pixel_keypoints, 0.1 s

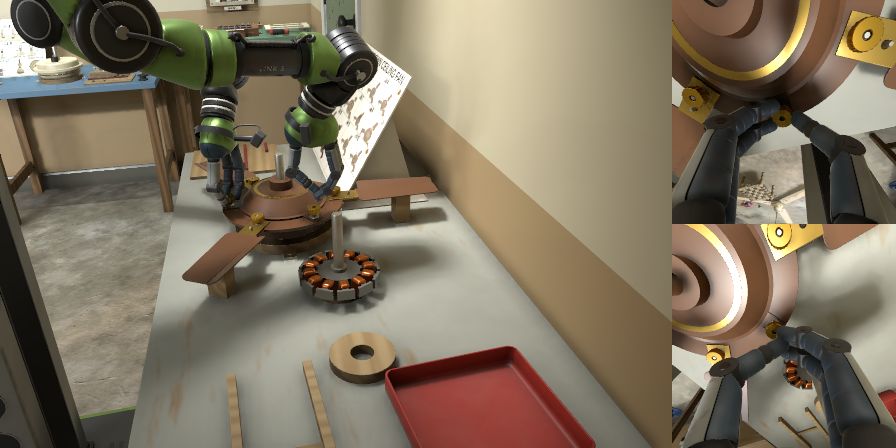R -30 -56 1025, 9 89 44, 98 0 -21, 0, tips 0 -3 139, 12 1 143, -12 2 142. L -201 -54 1097, 5 86 51, -25 50 -83, 12, tips 0 15 144, 12 -13 146, -12 -14 146. Base. Camera 526, -4 -89 -45

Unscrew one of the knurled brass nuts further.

R490358506490455509501459499t500490507i500505504m500505504 L385364500393458504391452495t500480491i500517493m500516493
